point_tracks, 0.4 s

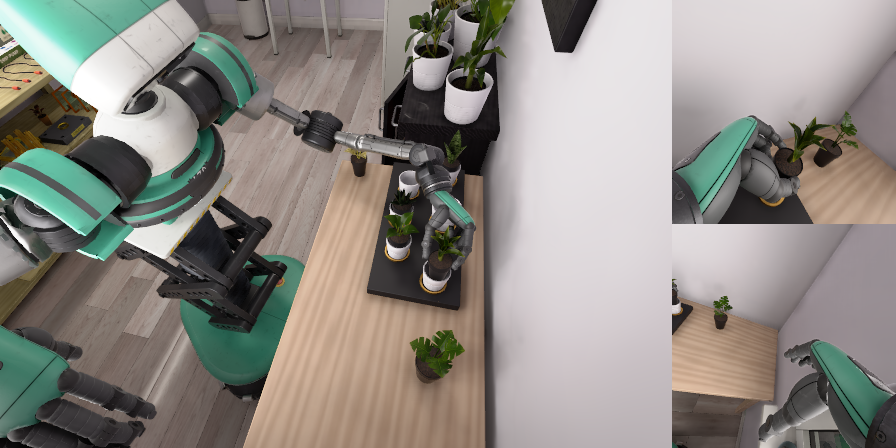R -237 162 352, 15 51 85, 84 38 -37, 96, tips 15 -12 123, 21 106 124, 4 106 125, -13 107 122, -28 104 102. L 213 68 694, -36 93 -2, -87 -33 37, 28, tips 15 -17 125, 14 -75 126, 7 -45 64, -10 -42 57, -22 -41 52. Camera 723, -7 -61 -79
0: (-17.0, 363.4, 0.250)
1: (70.4, 352.4, 0.373)
2: (138.5, 416.0, 0.330)
3: (0.015, -0.012, 0.123)
4: (0.021, 0.106, 0.124)
5: (0.004, 0.106, 0.125)
6: (-0.013, 0.107, 0.122)
7: (-0.028, 0.104, 0.102)
10: (462.1, 201.1, 0.696)
11: (429.6, 252.6, 0.703)
12: (453.0, 261.2, 0.685)
13: (0.015, -0.017, 0.125)
14: (0.014, -0.075, 0.126)
15: (0.007, -0.045, 0.064)
16: (-0.010, -0.042, 0.057)
17: (-0.022, -0.041, 0.052)

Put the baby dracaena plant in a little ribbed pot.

0: (-14.0, 361.5, 0.249)
1: (72.2, 351.2, 0.373)
2: (140.6, 414.7, 0.330)
10: (462.8, 201.1, 0.696)
11: (433.8, 253.9, 0.700)
12: (449.9, 259.9, 0.688)
13: (0.014, -0.025, 0.124)
14: (0.016, -0.067, 0.125)
17: (-0.022, -0.041, 0.053)
